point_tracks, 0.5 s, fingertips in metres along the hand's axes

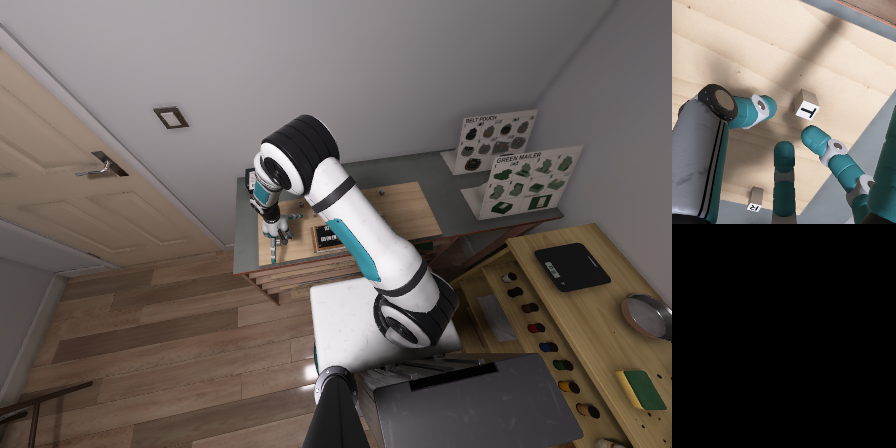R -231 50 943, 0 50 87, -92 -34 20, 30, tips 0 -23 146, 113 -36 129, 13 19 147, -13 18 146, -113 -36 129. Base. Head -10 60. Camera 1747, 0 -50 -87
0: (273.2, 220.3, 0.839)
1: (285.3, 236.9, 0.938)
2: (275.0, 232.7, 0.948)
3 thumb: (0.000, -0.023, 0.146)
4 index: (0.113, -0.036, 0.129)
5 middle: (0.013, 0.019, 0.147)
6 ring: (-0.013, 0.018, 0.146)
7 little: (-0.113, -0.036, 0.129)
base: (0.000, 0.000, 0.000)
head: (-0.175, 1.046)

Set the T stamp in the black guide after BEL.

0: (269.7, 223.6, 0.859)
1: (282.0, 238.9, 0.960)
2: (271.3, 236.0, 0.967)
3 thumb: (0.000, -0.023, 0.147)
5 middle: (0.013, 0.020, 0.146)
6 ring: (-0.013, 0.019, 0.146)
7 little: (-0.112, -0.036, 0.130)
head: (-0.177, 1.046)
